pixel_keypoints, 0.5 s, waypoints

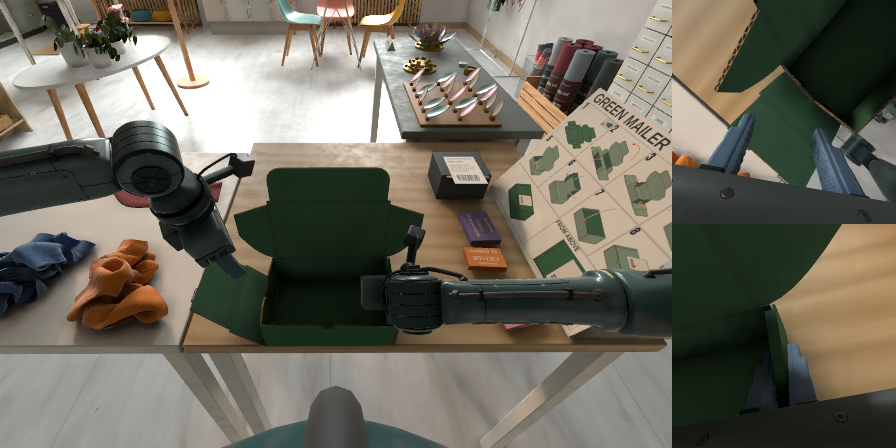R 94 112 601, 0 10 100, 100 0 0, 9. L -165 47 513, 13 55 83, 49 69 -54, 57. Base. Head 0 43. Camera 529, 0 -73 -68

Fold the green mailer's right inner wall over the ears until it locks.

R563601501544590501556590501 L291505470368546533326519484 B500500500
